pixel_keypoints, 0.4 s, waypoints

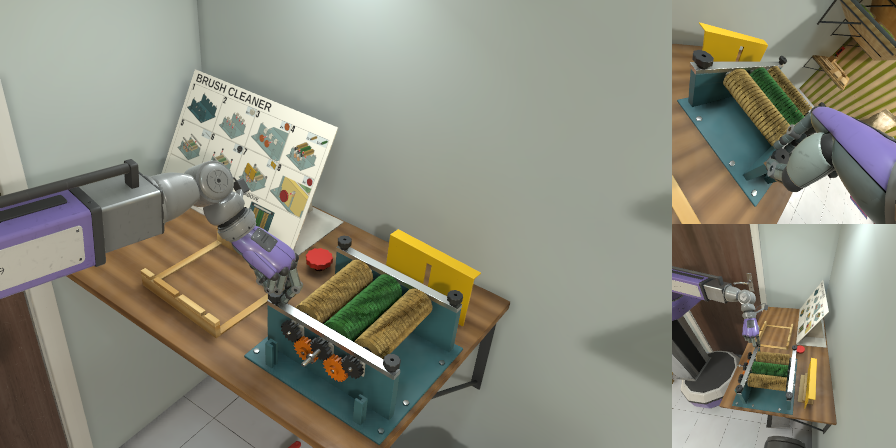R -103 115 1224, -4 81 59, 94 23 -25, 19, tips 21 30 122, 25 62 123, 5 67 123, -8 29 65, -17 31 57. Base. Camera 955, 5 -81 -59

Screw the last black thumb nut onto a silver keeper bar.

R439516499424591502456605497t494489500i500520500m500508500r500501506l500500508 B500500500
